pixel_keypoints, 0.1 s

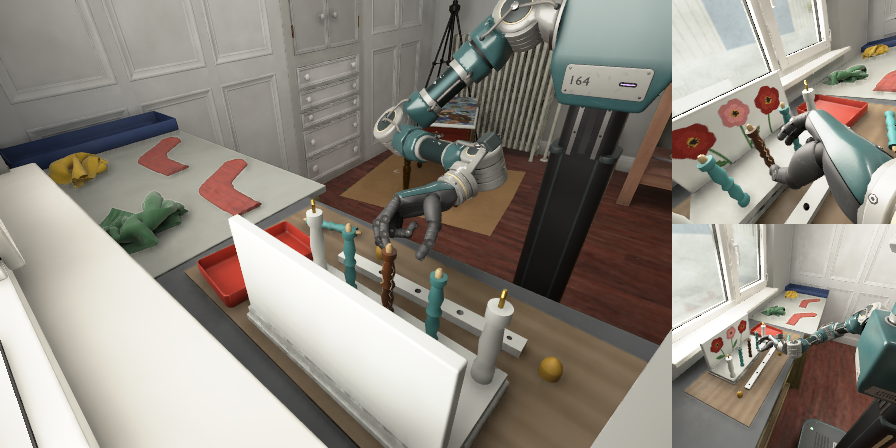R 109 38 570, -29 89 -36, -96 -24 17, 39, tips 15 20 124, 24 74 125, 6 74 125, -10 40 66, -22 39 59. Base. Camera 484, -5 -83 -55

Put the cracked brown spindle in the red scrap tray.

R585443505581538485548523497t500500500i500500500m500499500r500500500l501500499 B500500500
